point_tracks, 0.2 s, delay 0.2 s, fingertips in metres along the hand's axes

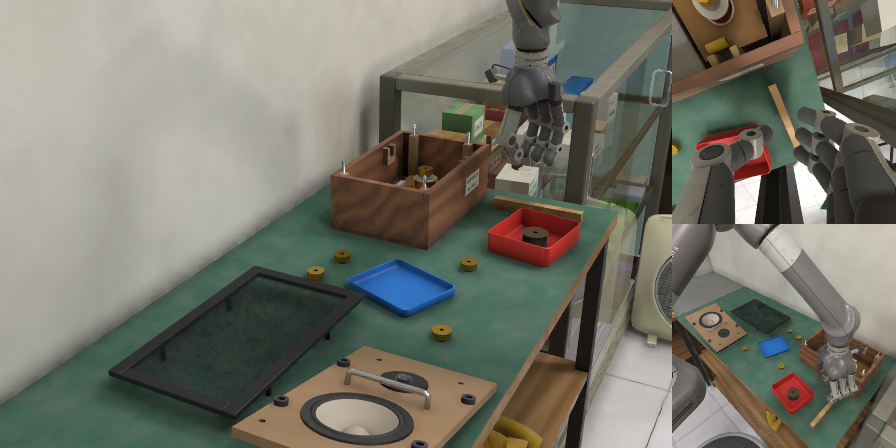R 364 -134 1646, 6 89 45, 79 -32 52, 30, tips 0 -28 176, 30 26 178, 0 25 178, -30 26 178. Base. Camera 683, -1 -91 -41
0: (528.8, 92.1, 1.592)
1: (517.5, 156.1, 1.633)
2: (535.2, 149.0, 1.659)
3 thumb: (0.000, -0.028, 0.176)
4 index: (0.030, 0.026, 0.178)
5 middle: (0.000, 0.025, 0.178)
6 ring: (-0.030, 0.026, 0.178)
base: (0.000, 0.000, 0.000)

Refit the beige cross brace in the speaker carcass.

0: (542.6, 122.4, 1.603)
1: (534.3, 186.1, 1.641)
2: (542.6, 176.0, 1.678)
3 thumb: (0.000, -0.027, 0.176)
5 middle: (0.000, 0.025, 0.179)
